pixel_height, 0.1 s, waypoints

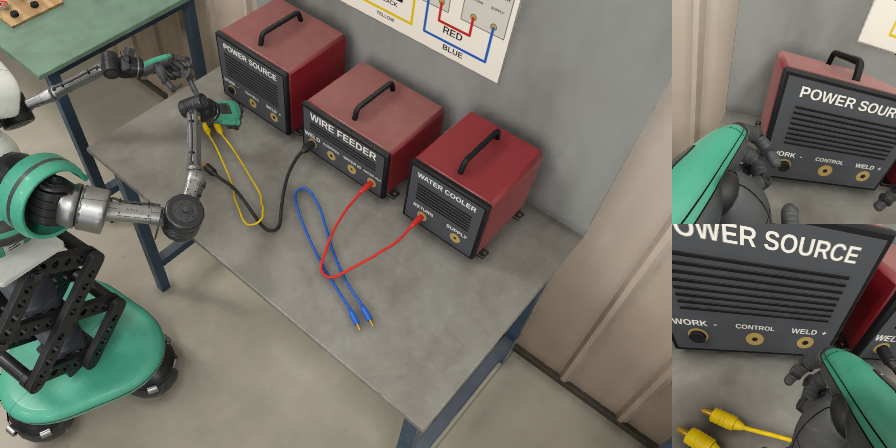R -307 1301 1393, -21 91 36, 90 3 44, 47, tips 15 4 123, 15 90 124, 7 43 74, -10 40 66, -21 39 59. L -425 1245 1505, 77 57 -27, -43 16 -89, 25, tips 16 -19 107, 17 -74 108, 6 -44 75, -10 -40 66, -22 -39 60. Base. Camera 1398, 1 79 61, 100 -2 0

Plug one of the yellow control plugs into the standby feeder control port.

R226130061500500500499t500500500i500500500m500500500r500500500l500500500 L187080152500499500499t500500500i500499500m500500500r500500499l500500500 B500500500
